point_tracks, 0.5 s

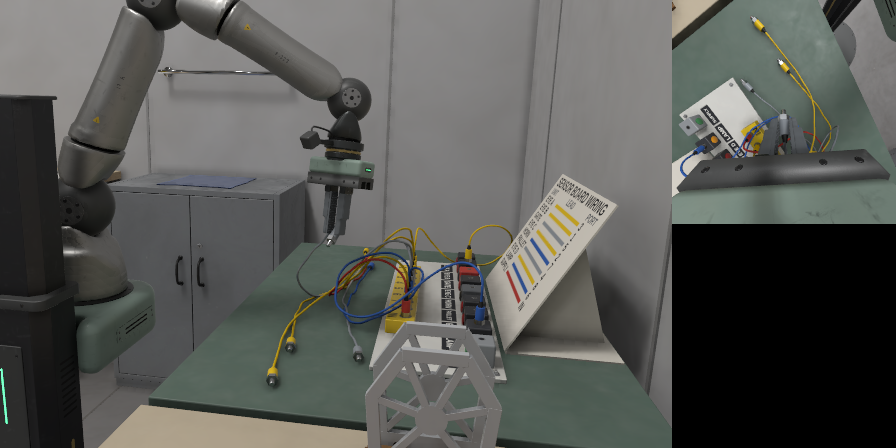R -3 6 1036, -12 99 8, -80 -14 58, 14. Base. Camera 413, 3 -98 -21
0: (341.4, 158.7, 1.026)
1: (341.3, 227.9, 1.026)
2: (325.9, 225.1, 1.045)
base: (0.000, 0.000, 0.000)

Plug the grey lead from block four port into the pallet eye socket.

0: (371.5, 150.8, 1.040)
1: (379.3, 216.7, 1.065)
2: (371.8, 214.9, 1.081)
